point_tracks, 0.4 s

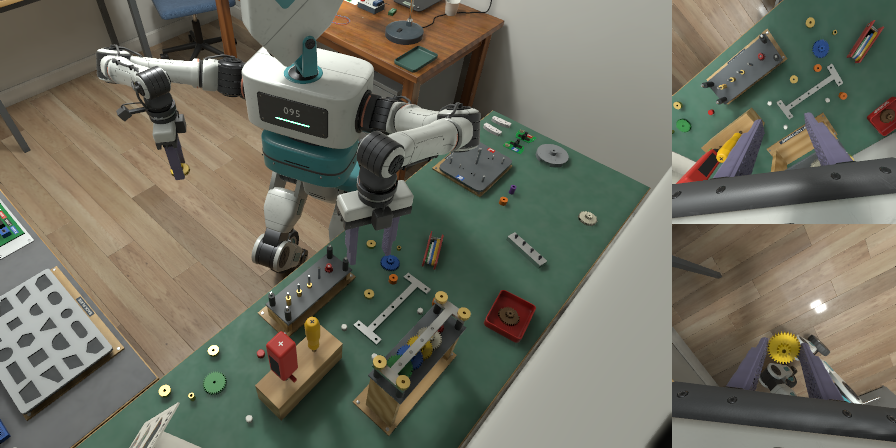R -418 -151 1283, -2 65 76, -18 -75 64, 49. L 67 57 970, -2 65 76, 94 -24 23, 64. Base. Camera 1029, 2 -65 -76
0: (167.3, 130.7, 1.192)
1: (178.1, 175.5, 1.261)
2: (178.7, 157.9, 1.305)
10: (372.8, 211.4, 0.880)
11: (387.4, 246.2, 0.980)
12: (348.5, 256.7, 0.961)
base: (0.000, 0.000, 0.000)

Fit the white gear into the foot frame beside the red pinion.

0: (167.3, 130.6, 1.192)
1: (178.1, 174.2, 1.264)
2: (178.7, 159.1, 1.302)
10: (372.9, 211.3, 0.880)
11: (387.4, 246.1, 0.980)
12: (348.6, 256.6, 0.961)
base: (-0.085, -0.006, 0.138)
